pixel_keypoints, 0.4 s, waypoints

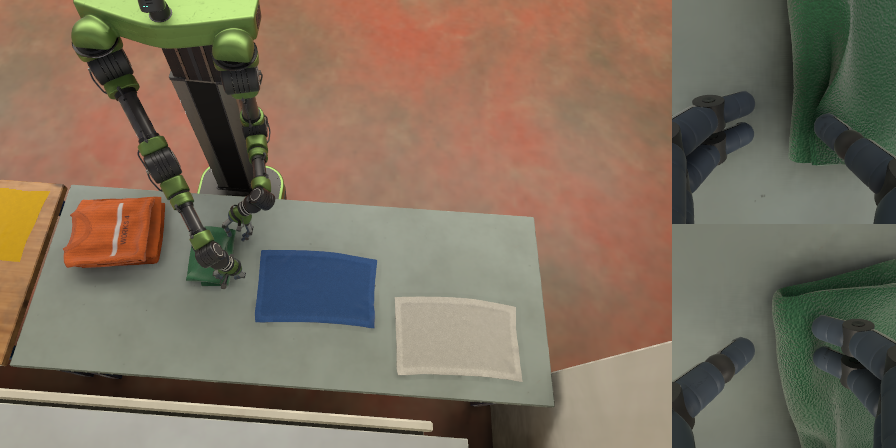R -418 203 1826, -23 38 90, -97 -18 -17, 38, tips 0 -29 146, 12 27 147, -12 27 147. L -402 45 1897, -25 69 68, -97 -19 -17, 40, tips 0 29 146, 12 -27 147, -12 -27 147. Base. Camera 2599, 2 -40 -91

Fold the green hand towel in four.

R391557482405575482384570485t500489500i500511500m500511500 L402478482393509486413513482t500510500i500489500m500489500 B500500500
